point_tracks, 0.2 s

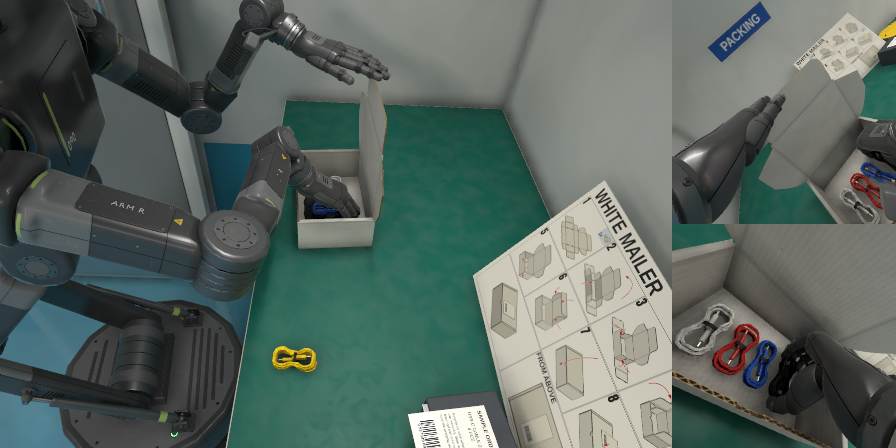R -15 -9 1009, -3 74 67, 100 -3 7, 65, tips 14 6 124, 20 85 125, 3 87 125, -13 81 122, -28 83 109. L 7 -265 949, 33 75 57, -88 2 48, 32, tips 57 -104 74, 26 -148 91, 4 -154 101, -17 -145 97, -40 -123 85. Base. Camera 1533, 4 -70 -71
0: (329.1, 175.0, 0.928)
1: (308.6, 219.6, 1.006)
2: (347.3, 218.6, 1.012)
3: (0.014, 0.006, 0.124)
4: (0.020, 0.085, 0.125)
5: (0.003, 0.087, 0.125)
6: (-0.013, 0.081, 0.122)
7: (-0.028, 0.083, 0.109)
10: (317.7, 38.3, 0.880)
11: (327.3, 97.1, 0.961)
12: (349.5, 93.1, 0.936)
13: (0.057, -0.104, 0.074)
14: (0.026, -0.148, 0.091)
15: (0.004, -0.154, 0.101)
16: (-0.017, -0.145, 0.097)
17: (-0.040, -0.123, 0.085)
base: (0.000, 0.000, 0.000)

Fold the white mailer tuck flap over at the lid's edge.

0: (328.3, 179.9, 0.936)
1: (311.4, 224.1, 1.013)
2: (343.0, 223.3, 1.018)
3: (0.015, 0.020, 0.124)
4: (0.021, 0.080, 0.125)
5: (0.004, 0.082, 0.125)
10: (299.8, 49.5, 0.895)
11: (316.5, 106.4, 0.970)
12: (336.1, 100.9, 0.944)
13: (0.056, -0.104, 0.074)
14: (0.027, -0.143, 0.097)
15: (0.005, -0.152, 0.102)
16: (-0.018, -0.144, 0.098)
